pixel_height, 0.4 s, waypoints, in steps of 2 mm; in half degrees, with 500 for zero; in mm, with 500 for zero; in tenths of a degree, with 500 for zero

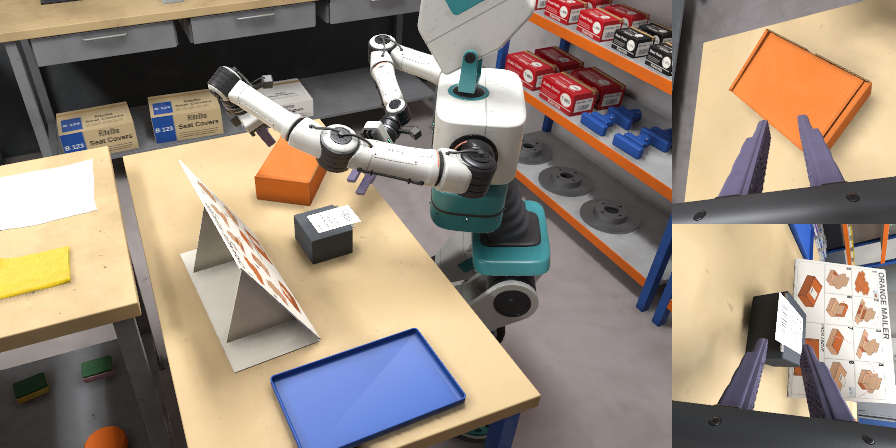R 44 881 1342, -46 38 -80, -45 -88 -16, 39. L -194 797 1452, 25 81 53, 50 36 -79, 33. Base. Camera 1790, -1 60 80, 100 1 0

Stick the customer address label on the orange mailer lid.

R355195445491481514503 L258133509498555547467 B500500500
